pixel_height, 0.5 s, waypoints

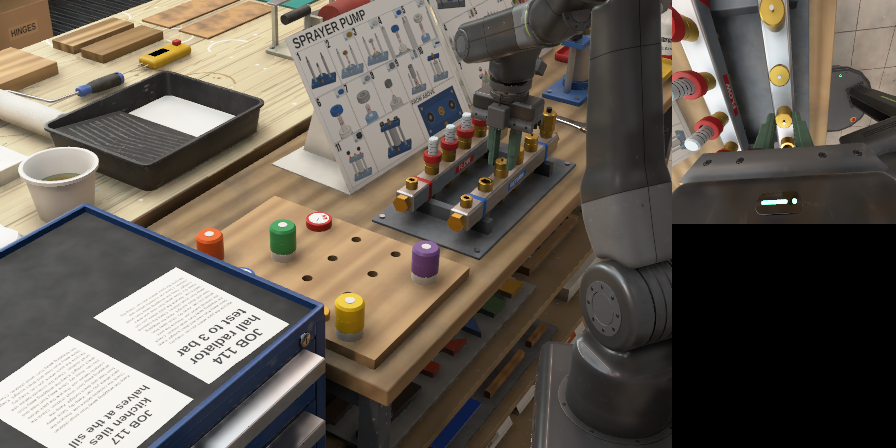R 291 749 1427, 0 100 0, 82 0 -58, 23. Base. Camera 846, 0 53 85, 100 0 0

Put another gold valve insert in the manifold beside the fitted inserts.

R501157099501500500514 B500500500
